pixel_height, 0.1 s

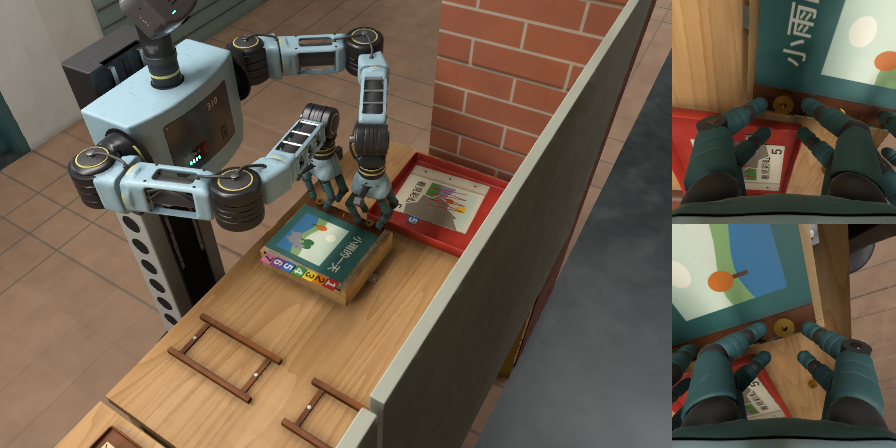R -68 954 1031, 0 100 0, -64 0 77, 34, tips 19 -25 131, 19 25 131, -19 24 131, -19 -23 131. L 40 954 959, 0 100 -1, -92 0 40, 34, tips 19 25 131, 19 -25 131, -19 -23 131, -19 23 131. Base. Camera 1048, -3 71 70, 100 5 0

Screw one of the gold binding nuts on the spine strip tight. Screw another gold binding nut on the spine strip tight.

R321194094500431500499t500501500i500500500m500501500r500498501 L366214095500431501501t500500500i500499500m500499501r500501500 B500500500
